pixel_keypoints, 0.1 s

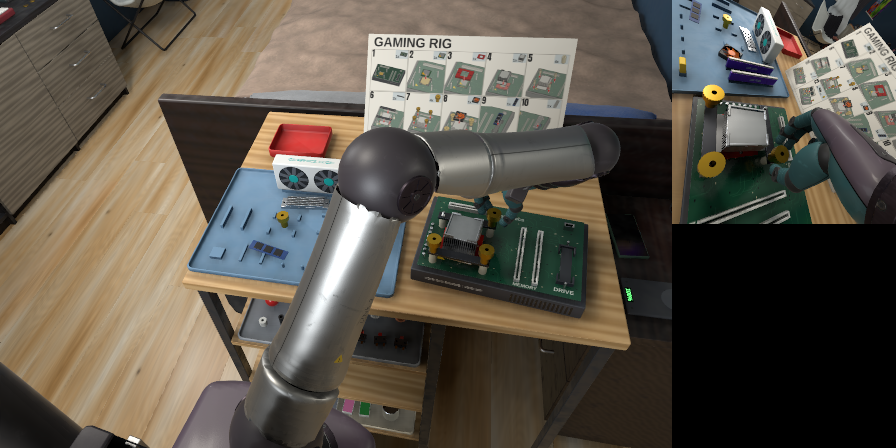R 288 -20 894, 8 67 74, -57 -57 59, 29, tips 15 25 124, 24 69 125, 6 69 126, -10 40 66, -22 39 60. Base. Camera 774, -8 -68 -73

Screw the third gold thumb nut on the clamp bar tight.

R668407501665492504649473497t500507500i500491500m501491500r500500500l500500500
